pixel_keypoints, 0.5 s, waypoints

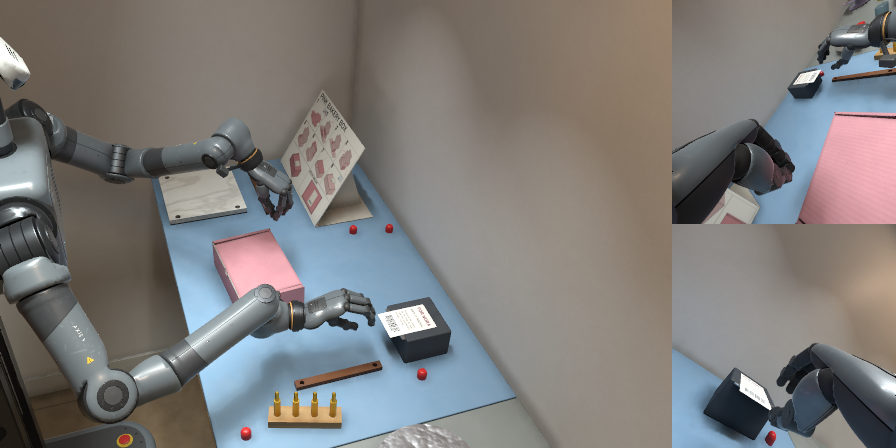R 52 206 1522, 71 47 52, 68 -65 -35, 29, tips 17 24 124, 26 70 125, 6 70 125, -15 70 121. L -153 -27 1730, -3 80 60, -98 -15 14, 0, tips 15 -45 123, 24 -53 125, 6 -53 124, -13 -51 121. Base. Camera 2059, 4 -80 -60

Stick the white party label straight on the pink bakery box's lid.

R485634530528660521536641519t500500499i500500500m500500500r500500500 L437422500432482500443483500t501500499i500502499m500499500r500500500 B500500500
